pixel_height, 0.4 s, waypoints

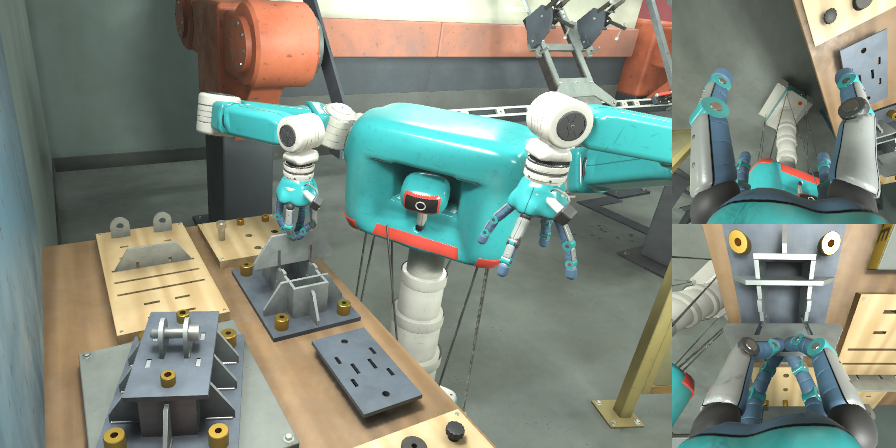R -51 485 969, -2 100 1, -95 -2 30, 5, tips 0 -8 122, 9 0 122, 0 10 122, -10 0 122. L 323 374 725, 0 100 -1, -68 0 -73, 126, tips 0 73 123, 73 0 123, 0 -73 123, -73 0 123. Base. Camera 616, 3 43 90, 100 -7 0

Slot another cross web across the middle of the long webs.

R294245103500500500495t500520485i470500475m500469474r530500476 L524253242 B500500500
